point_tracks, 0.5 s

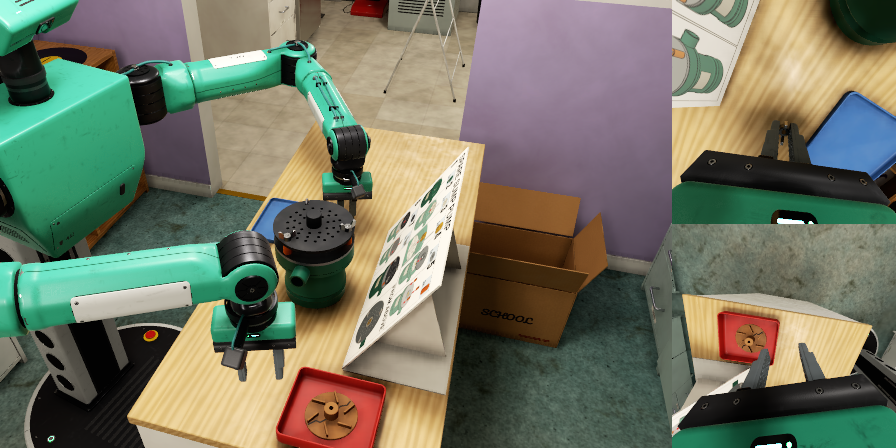R -111 216 837, 0 78 62, -100 4 -5, 42. L 25 -11 1347, 0 78 63, -100 3 -5, 14. Base. Camera 873, 1 -78 -63
0: (252.2, 314.0, 0.763)
1: (281.1, 368.2, 0.839)
2: (238.6, 370.6, 0.836)
10: (346.2, 176.3, 1.272)
11: (338.3, 218.5, 1.346)
12: (352.4, 218.0, 1.348)
base: (0.000, 0.000, 0.000)

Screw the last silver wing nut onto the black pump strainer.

0: (252.0, 314.0, 0.762)
1: (281.0, 368.2, 0.839)
2: (238.5, 370.6, 0.836)
10: (341.7, 142.7, 1.195)
11: (338.1, 190.9, 1.265)
12: (344.0, 187.0, 1.277)
